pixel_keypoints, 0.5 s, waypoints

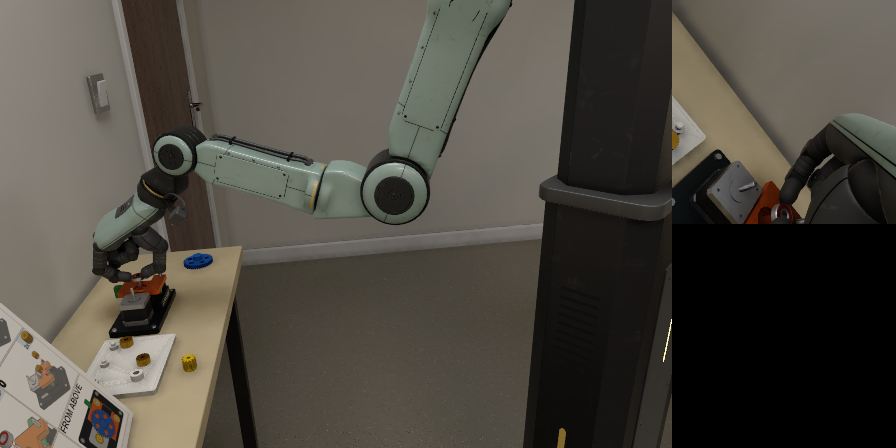R -356 96 917, 2 80 60, -98 13 -14, 7, tips 22 36 129, 25 71 131, 8 54 76, -13 51 67. Base. Camera 1313, -6 -93 -36

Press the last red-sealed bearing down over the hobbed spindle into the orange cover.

R283498500307578500296580501t504522489i504480488m500500500r500499501 B500500500
